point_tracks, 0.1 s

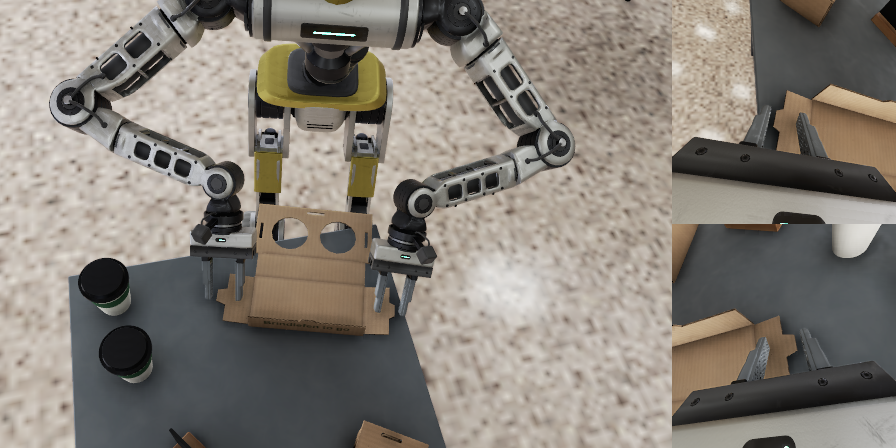R -205 125 1135, -4 97 25, -100 -5 3, 44. L 102 153 1151, -18 95 25, -98 -15 -15, 37. Base. Camera 1085, 9 -50 -86
0: (222.8, 228.1, 1.104)
1: (240.6, 292.2, 1.134)
2: (205.8, 290.3, 1.136)
10: (403.2, 244.7, 1.122)
11: (374.8, 303.5, 1.147)
12: (404.3, 307.5, 1.156)
base: (0.000, 0.000, 0.000)

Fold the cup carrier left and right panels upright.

0: (221.1, 229.7, 1.110)
1: (240.4, 293.2, 1.138)
2: (206.0, 291.8, 1.142)
10: (404.5, 246.5, 1.126)
11: (374.3, 304.4, 1.150)
12: (403.3, 308.9, 1.161)
